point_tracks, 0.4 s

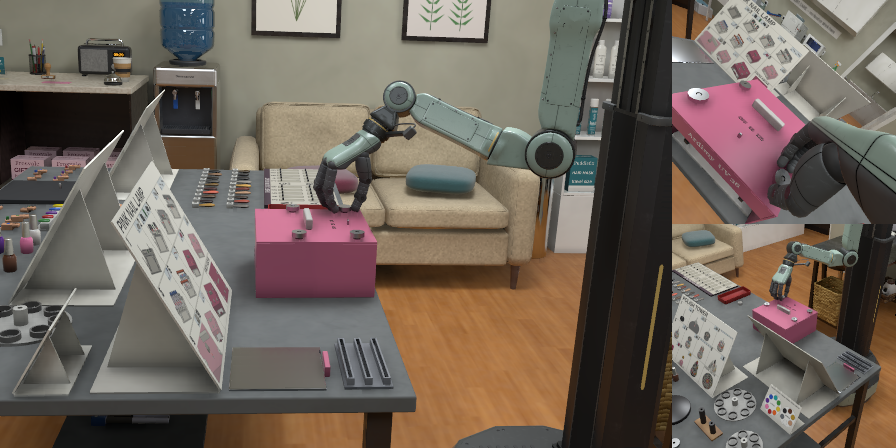R 19 -43 1770, -4 96 28, -96 4 -28, 30, tips 22 32 148, 27 80 150, 5 83 150, -16 81 146. Base. Camera 577, 4 -96 -27
0: (346.1, 149.9, 1.736)
1: (354.4, 203.0, 1.777)
2: (332.7, 203.7, 1.763)
3: (0.022, 0.032, 0.148)
4: (0.027, 0.080, 0.150)
5: (0.005, 0.083, 0.150)
6: (-0.016, 0.081, 0.146)
base: (0.000, 0.000, 0.000)

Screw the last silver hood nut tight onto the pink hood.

0: (345.6, 151.6, 1.740)
1: (347.6, 204.3, 1.781)
2: (338.9, 205.8, 1.765)
3: (0.023, 0.062, 0.138)
4: (0.027, 0.064, 0.144)
5: (0.005, 0.077, 0.147)
6: (-0.016, 0.079, 0.146)
